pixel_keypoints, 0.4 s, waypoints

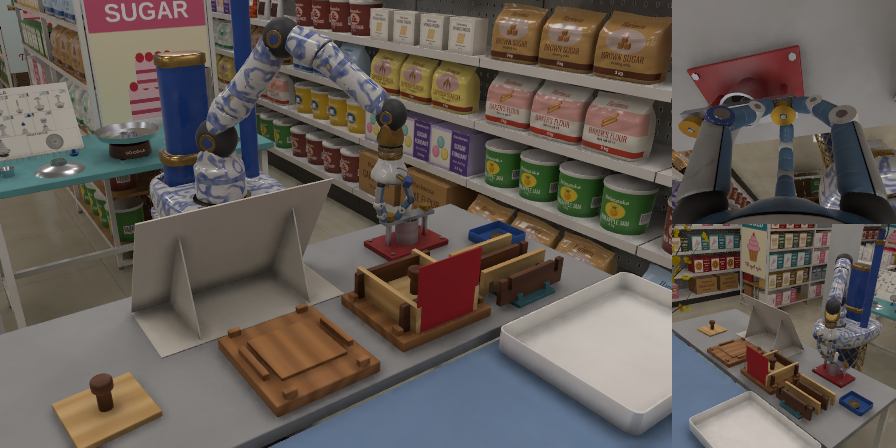R 132 -25 1519, 1 91 41, -99 -4 12, 27, tips 0 -22 146, 20 8 146, -16 13 146. Base. Camera 700, -1 -91 -41

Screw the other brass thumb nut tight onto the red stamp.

R553403494563472494540471494t500497500i504502500m496501500
